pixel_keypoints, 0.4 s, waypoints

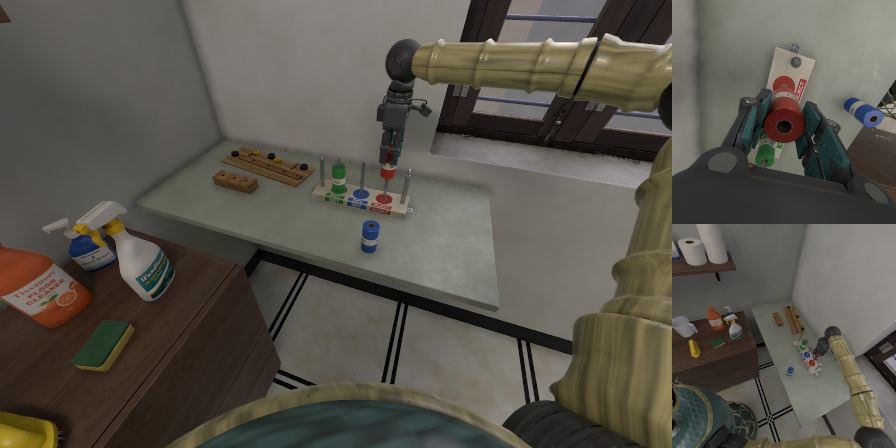R 157 -203 759, 0 72 69, -34 65 -68, 42. Base. Head -13 44. Camera 1464, 0 -72 -69

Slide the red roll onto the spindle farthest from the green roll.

R556371572551419559548433570 B500500500
